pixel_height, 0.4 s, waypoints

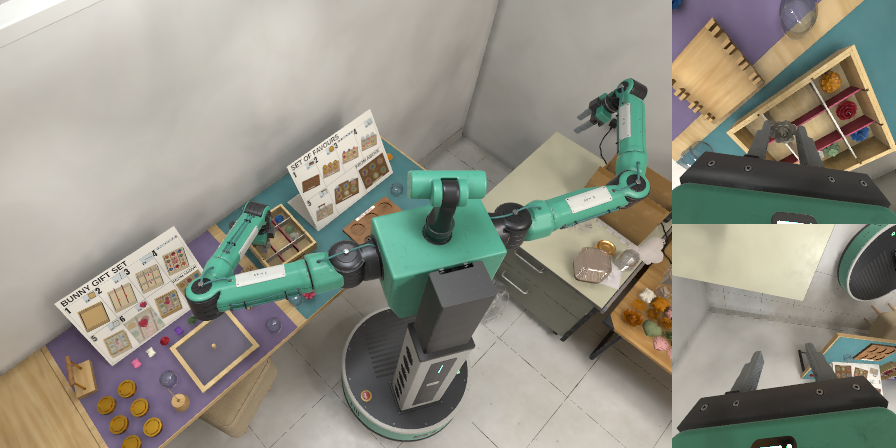R 872 1348 1290, -42 89 18, -40 0 -92, 62. L -294 1547 901, 0 100 0, 11 0 99, 36. Base. Camera 1630, -2 84 54, 100 2 0

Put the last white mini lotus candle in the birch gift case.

R579122281500500500500 L264245076500500500490 B500500500
